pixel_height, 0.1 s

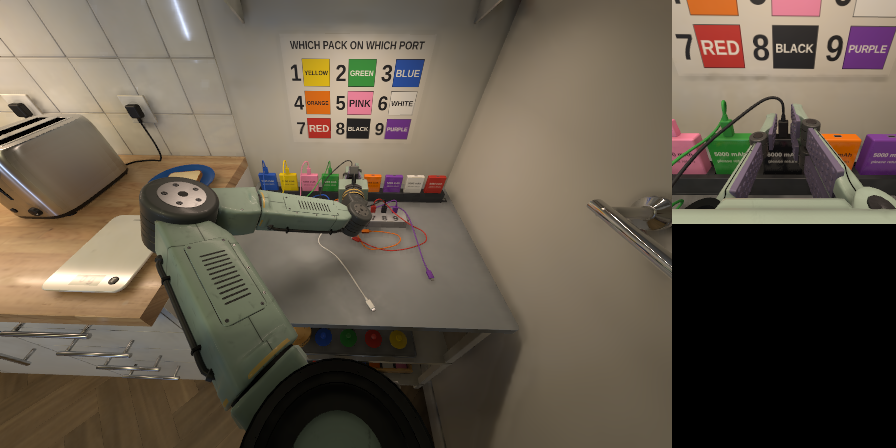R 54 400 658, 3 4 100, 100 0 -3, 17. Base. Head 1 45. Camera 528, 0 70 71, 100 0 0

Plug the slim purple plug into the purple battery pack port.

R351171130500500500510 B500500500 E499500
